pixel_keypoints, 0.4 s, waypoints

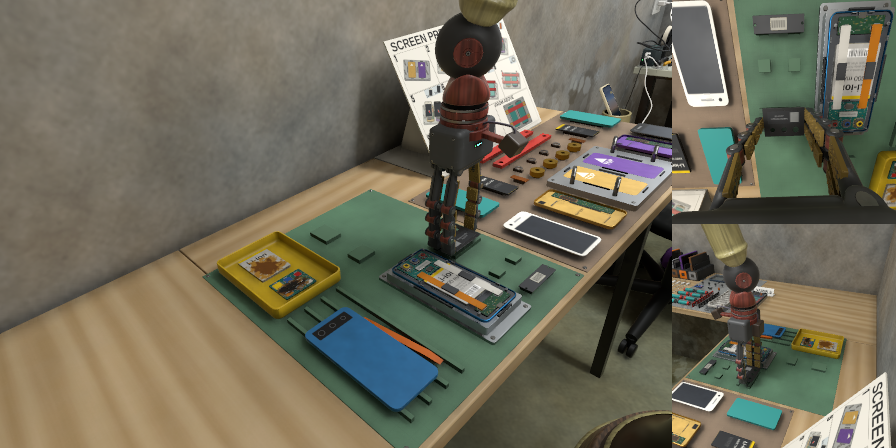R 192 8 725, 9 85 52, -74 41 -54, 65. Camera 437, -9 -85 -52

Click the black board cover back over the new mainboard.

R609398449621491453589523454
